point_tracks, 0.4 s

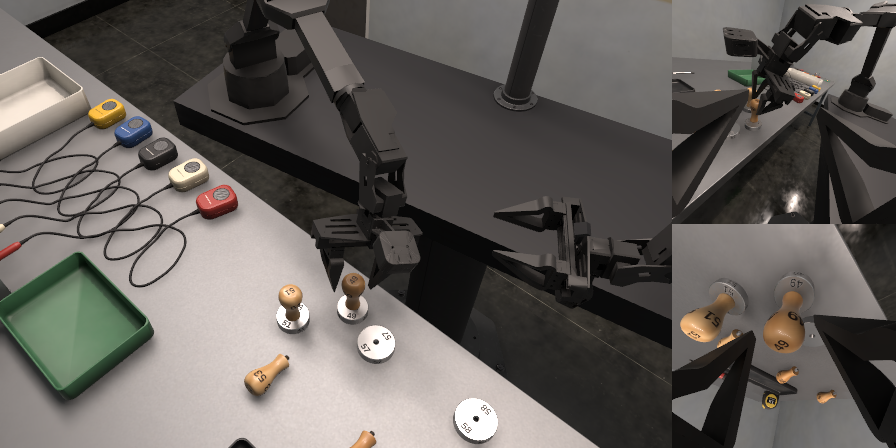R 26 88 815, -17 84 51, 93 -2 35, 56. L 222 16 744, -98 -16 13, 20 -75 62, 66. Camera 756, -1 -65 -76
0: (369.7, 213.3, 0.753)
1: (328.4, 284.6, 0.801)
2: (376.5, 281.3, 0.828)
10: (594.3, 249.5, 0.728)
11: (501.5, 211.2, 0.770)
12: (500.3, 260.4, 0.717)

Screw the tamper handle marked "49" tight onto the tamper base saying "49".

0: (356.5, 227.4, 0.725)
1: (332.1, 295.4, 0.797)
2: (372.8, 270.0, 0.829)
10: (594.4, 249.4, 0.727)
11: (501.4, 211.3, 0.770)
12: (500.3, 260.4, 0.717)
